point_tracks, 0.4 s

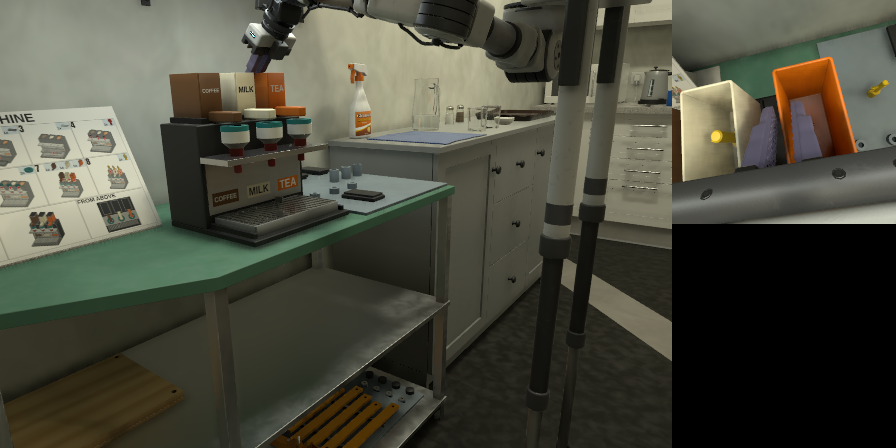R -194 -346 1162, -49 63 60, 62 -23 75, 15. Base. Camera 1103, -3 -96 -27
0: (273.2, 29.8, 1.090)
1: (246.0, 74.4, 1.148)
2: (257.3, 74.3, 1.175)
base: (0.000, 0.000, 0.000)

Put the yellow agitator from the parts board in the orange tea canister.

0: (272.8, 19.0, 1.084)
1: (245.4, 64.3, 1.143)
2: (256.8, 64.5, 1.169)
